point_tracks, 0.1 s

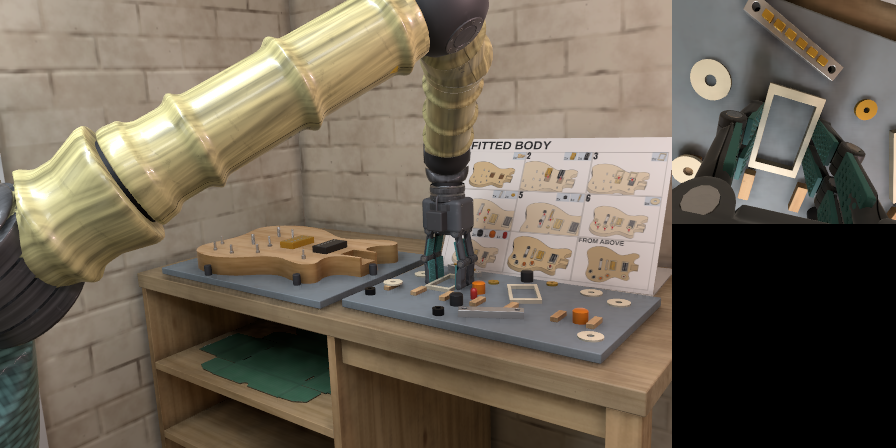R 212 96 1199, 6 98 20, 76 9 -65, 51. Camera 1257, -6 -98 -20
0: (446.9, 211.3, 1.175)
1: (432.1, 271.6, 1.222)
2: (465.2, 276.9, 1.176)

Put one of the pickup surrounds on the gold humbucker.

0: (446.3, 203.1, 1.172)
1: (433.7, 264.2, 1.216)
2: (462.3, 268.5, 1.176)
